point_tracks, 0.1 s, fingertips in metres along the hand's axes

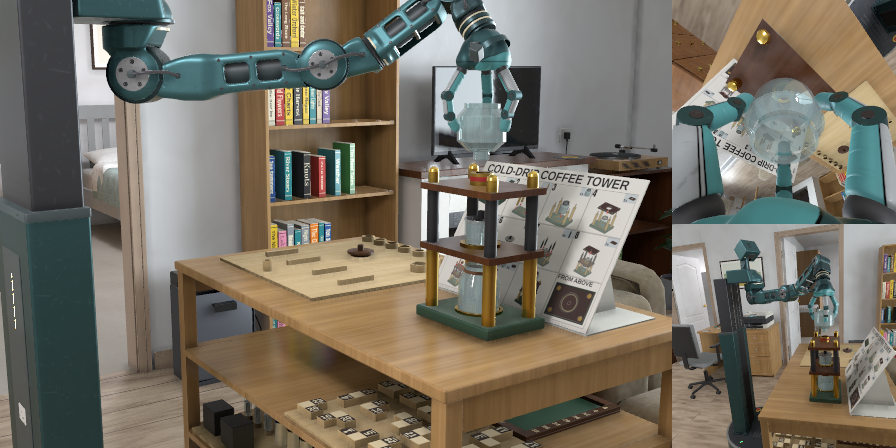R 259 -178 1470, 1 98 17, -67 -12 73, 79, tips 0 -47 152, 42 24 152, -42 24 152. Base. Camera 1273, -1 -98 -18
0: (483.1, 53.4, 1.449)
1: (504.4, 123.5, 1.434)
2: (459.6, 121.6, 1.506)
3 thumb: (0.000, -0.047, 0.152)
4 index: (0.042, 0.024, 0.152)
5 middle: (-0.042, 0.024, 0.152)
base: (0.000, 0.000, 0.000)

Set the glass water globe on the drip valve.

0: (482.5, 53.5, 1.450)
1: (500.4, 123.5, 1.440)
2: (462.2, 121.8, 1.502)
3 thumb: (0.000, -0.026, 0.147)
4 index: (0.013, 0.008, 0.143)
5 middle: (-0.014, 0.008, 0.143)
